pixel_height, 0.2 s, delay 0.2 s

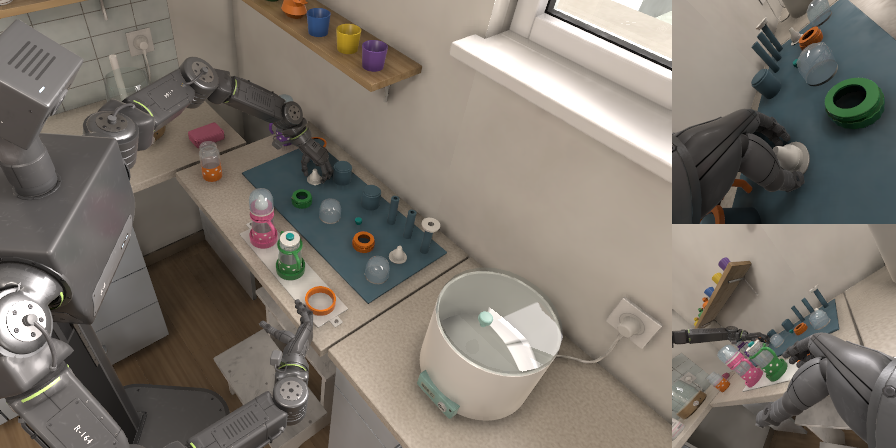R -69 938 629, -60 14 79, 79 0 61, 76, tips 13 -5 104, 18 84 106, 3 84 106, -10 84 102, -23 82 89. L -11 1003 1166, 0 100 0, -92 0 38, 43, tips 12 -11 104, 20 -67 105, 5 -68 105, -8 -34 56, -18 -33 50. Base. Camera 1028, 4 72 69, 100 -5 0

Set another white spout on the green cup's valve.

R281314090500500500501t500499500i500500500m500500500r500500500l500501500 L314175025500499500476t500487500i500513500m500513500r500500500l500500500 B500500500
